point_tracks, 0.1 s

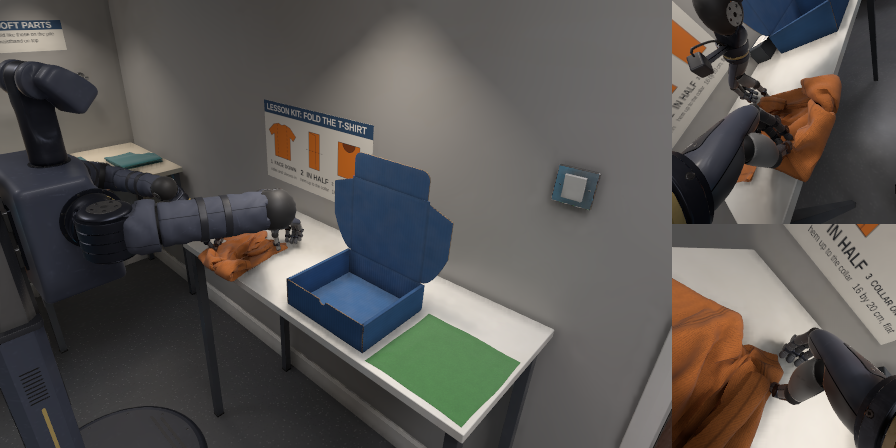R -171 62 1469, 0 89 46, 48 -40 78, 42, tips 15 18 125, 21 75 125, 4 75 125, -13 76 122, -28 78 110. L -388 67 1404, 8 89 44, -100 8 2, 0, tips 18 -46 121, 23 -59 125, 4 -56 124, -12 -54 121, -28 -56 109. Base. Camera 1549, 1 -90 -44
0: (280.7, 208.6, 1.415)
1: (277.0, 246.0, 1.445)
2: (287.9, 237.8, 1.493)
3: (0.015, 0.018, 0.125)
4: (0.021, 0.075, 0.125)
5: (0.004, 0.075, 0.125)
6: (-0.013, 0.076, 0.122)
7: (-0.028, 0.078, 0.110)
10: (202.5, 209.6, 1.351)
11: (207.6, 244.6, 1.404)
12: (213.9, 244.1, 1.404)
13: (0.018, -0.046, 0.121)
14: (0.023, -0.059, 0.125)
15: (0.004, -0.056, 0.124)
16: (-0.012, -0.054, 0.121)
17: (-0.028, -0.056, 0.109)
base: (0.000, 0.000, 0.000)

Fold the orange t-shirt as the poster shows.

0: (280.5, 209.5, 1.417)
1: (276.9, 246.7, 1.447)
2: (287.7, 238.6, 1.495)
10: (202.5, 209.6, 1.351)
11: (207.6, 244.6, 1.405)
12: (213.9, 244.1, 1.404)
13: (0.020, -0.071, 0.108)
14: (0.020, -0.041, 0.118)
15: (0.004, -0.050, 0.121)
